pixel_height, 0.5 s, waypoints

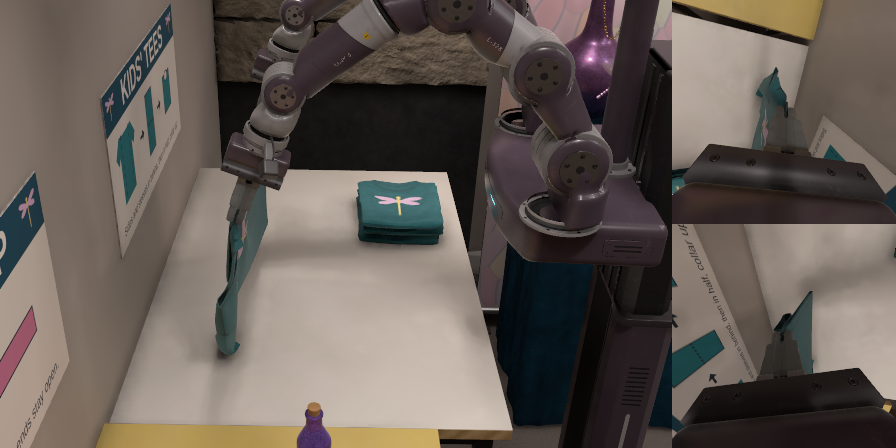R -142 624 1577, -34 94 0, 94 34 -2, 4. L -148 622 1142, -35 94 0, -94 -35 1, 3. Base. Camera 967, 1 49 87, 100 -2 0

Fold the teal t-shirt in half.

R289135294500500486496 L271240297500500486497 B500500500
